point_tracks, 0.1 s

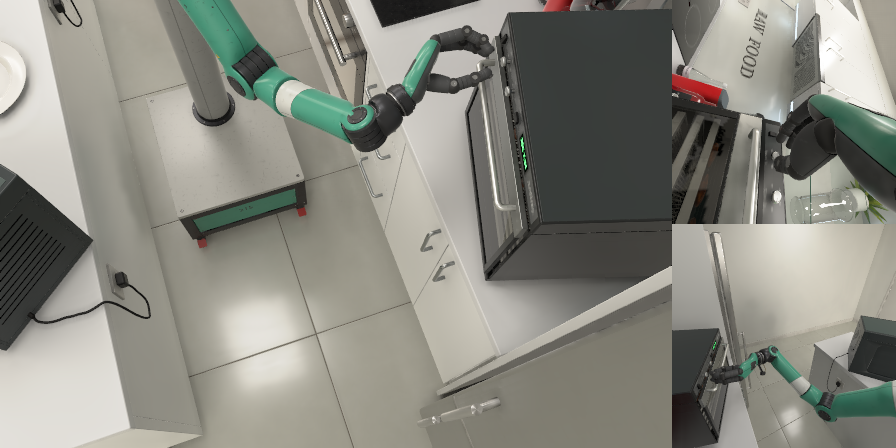R 286 -316 1197, 100 -3 1, -3 -100 -4, 23, tips 21 36 153, 34 80 155, 10 80 155. Camera 1380, 1 -34 -94
0: (420.1, 62.8, 1.195)
1: (481.7, 72.4, 1.198)
2: (481.2, 50.0, 1.196)
3: (0.021, 0.036, 0.153)
4: (0.034, 0.080, 0.155)
5: (0.010, 0.080, 0.155)

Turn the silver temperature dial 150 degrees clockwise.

0: (420.0, 62.8, 1.195)
1: (481.6, 72.5, 1.198)
2: (481.1, 49.9, 1.196)
